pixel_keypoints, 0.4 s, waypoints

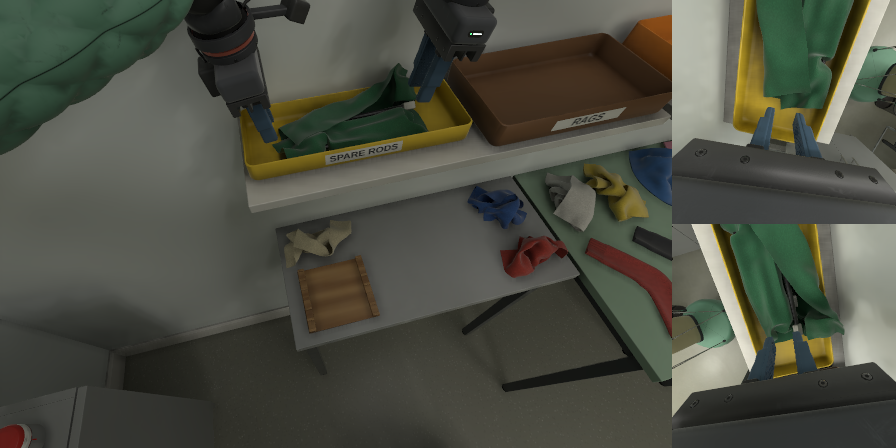R 126 -204 464, -15 51 85, -22 -85 47, 25. L -102 -145 462, 14 45 88, 24 85 -47, 27. Base. Camera 748, -3 -52 -85

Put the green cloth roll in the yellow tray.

R623157500 L411273595439393567435363568 B500500500
